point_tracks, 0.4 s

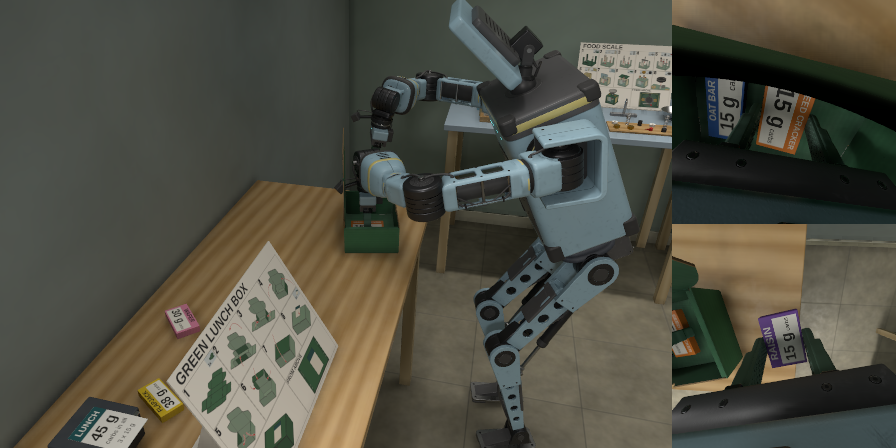R 123 -212 1903, -16 85 50, 1 -51 86, 45. L 95 1 1753, 1 87 49, 3 -49 87, 55. Base. Camera 904, -2 -87 -50
0: (379.3, 125.3, 1.843)
1: (372.6, 163.2, 1.875)
2: (371.7, 155.2, 1.931)
10: (366.6, 188.0, 1.694)
11: (365.8, 217.5, 1.785)
12: (366.4, 229.6, 1.720)
base: (0.000, 0.000, 0.000)

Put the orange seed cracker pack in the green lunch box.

0: (379.1, 125.3, 1.843)
1: (372.3, 163.1, 1.876)
2: (371.4, 155.4, 1.930)
10: (366.6, 188.3, 1.694)
11: (365.8, 216.6, 1.792)
12: (366.4, 231.2, 1.714)
